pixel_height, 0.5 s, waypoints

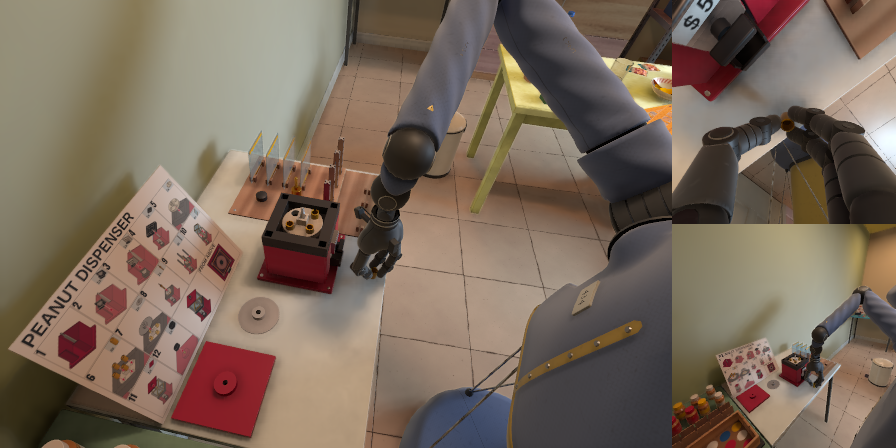R 130 750 535, 0 100 0, 83 0 56, 6, tips 0 -14 176, 15 14 177, -15 14 178. Base. Camera 788, 4 74 67, 100 -5 0

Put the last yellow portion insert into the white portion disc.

R349207220502456499494t500506498i500497499m500493497 B500500500
